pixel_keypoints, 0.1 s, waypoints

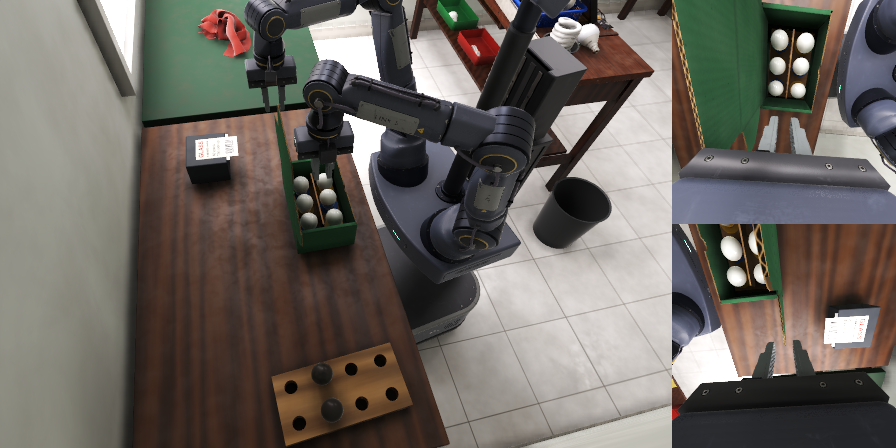R -152 -295 1037, -4 56 83, -98 16 -15, 25. L -30 -110 897, -6 55 83, 97 -16 18, 17. Camera 944, 5 -56 -83

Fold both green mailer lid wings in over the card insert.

R434258500447320500429323500 L479374471489433474469438473
